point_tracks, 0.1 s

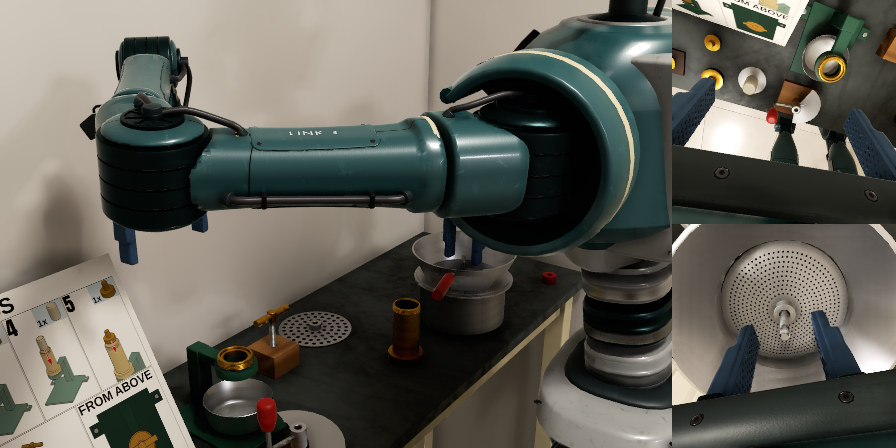R 225 53 1401, 1 93 36, -73 -24 64, 46. L -207 16 965, 1 93 36, 55 -31 78, 110. Base. Camera 680, -1 -93 -36
0: (465.4, 188.3, 1.358)
1: (477.9, 257.8, 1.380)
2: (446.8, 248.0, 1.422)
10: (155.7, 140.1, 0.923)
11: (201.0, 219.7, 1.016)
12: (124.6, 253.8, 0.915)
base: (0.000, 0.000, 0.000)

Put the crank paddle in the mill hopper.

0: (459.3, 172.1, 1.325)
1: (472.6, 243.4, 1.347)
2: (440.8, 234.1, 1.389)
